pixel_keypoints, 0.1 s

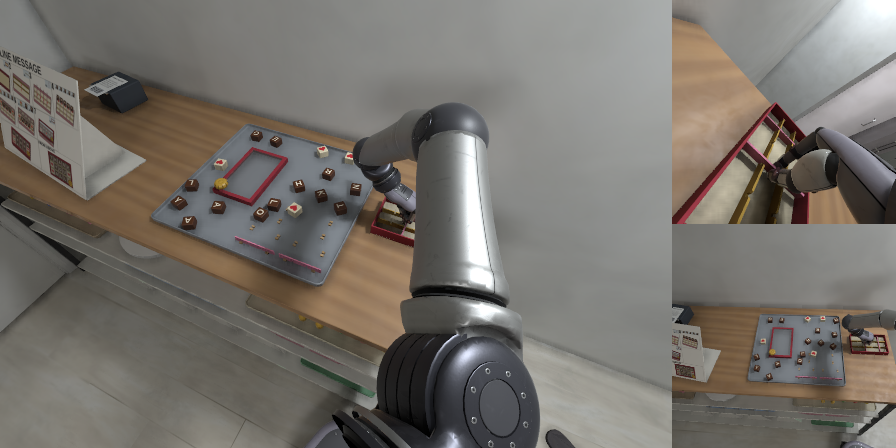R 176 -11 775, 9 66 75, 86 33 -39, 0, tips 13 34 105, 14 44 106, 6 37 55, -8 33 49. Base. Head -46 52. Camera 1426, 0 -62 -78

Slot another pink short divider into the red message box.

R573440507t501507498i501493498m500500500r500500500 B500500500
